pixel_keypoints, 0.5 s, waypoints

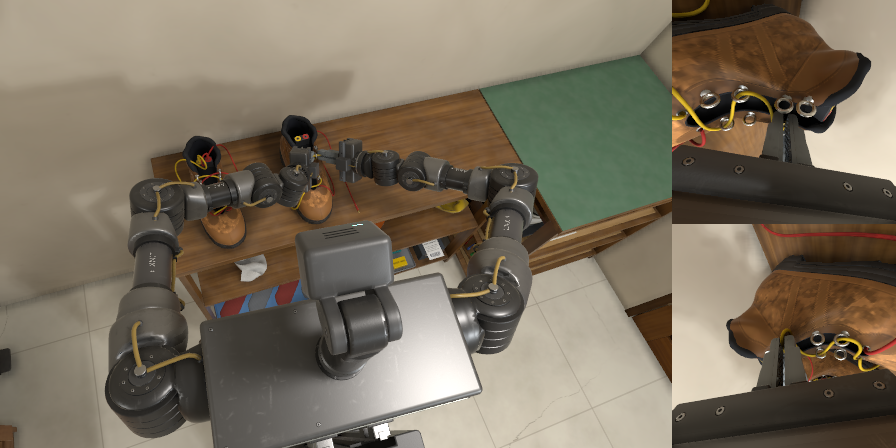R -37 -196 1256, -81 -25 54, 2 89 45, 4. L -74 -189 1244, 19 -48 86, 0 -87 -49, 5. Base. Camera 1196, 10 -42 -90

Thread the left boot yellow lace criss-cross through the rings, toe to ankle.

R521407499486386497486405502 L462423500473394502473403498 B500500500
